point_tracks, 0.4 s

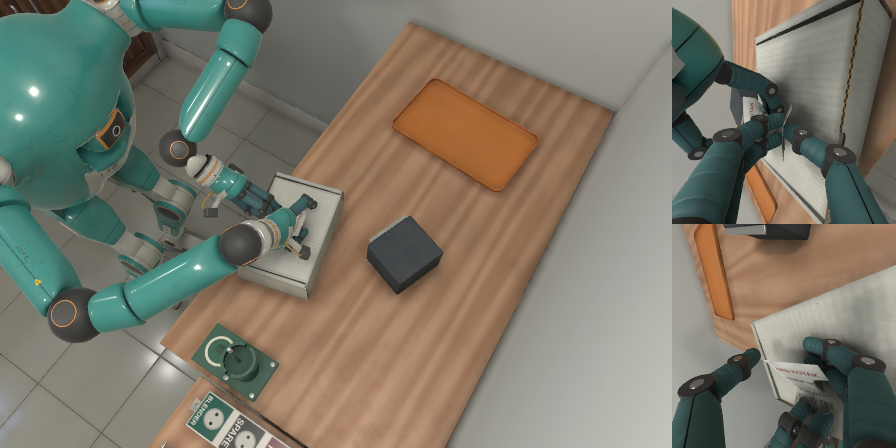R -65 -11 1108, 41 -20 89, -44 81 39, 45, tips 0 -34 146, 12 28 145, -12 29 146. L -135 -15 1113, 72 55 42, -57 13 81, 0, tips 0 6 146, 12 -7 147, -12 -7 146. Base. Camera 1904, -1 -43 -90
0: (274.4, 229.9, 1.001)
1: (310.5, 204.9, 1.095)
2: (297.6, 230.4, 1.121)
3: (0.000, -0.034, 0.146)
4: (0.012, 0.028, 0.145)
5: (-0.012, 0.029, 0.146)
10: (224.8, 182.3, 1.063)
11: (268.7, 216.3, 1.121)
12: (273.2, 215.0, 1.105)
13: (0.000, 0.006, 0.146)
14: (0.012, -0.007, 0.147)
15: (-0.012, -0.007, 0.146)
base: (0.000, 0.000, 0.000)

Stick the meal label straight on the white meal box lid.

0: (275.8, 231.3, 1.011)
1: (312.1, 204.4, 1.104)
2: (297.4, 233.2, 1.132)
4: (0.012, 0.038, 0.147)
5: (-0.012, 0.037, 0.147)
10: (225.7, 182.6, 1.063)
11: (269.5, 216.6, 1.122)
12: (274.0, 215.3, 1.105)
13: (0.000, -0.002, 0.142)
14: (0.012, 0.001, 0.144)
15: (-0.012, -0.002, 0.145)
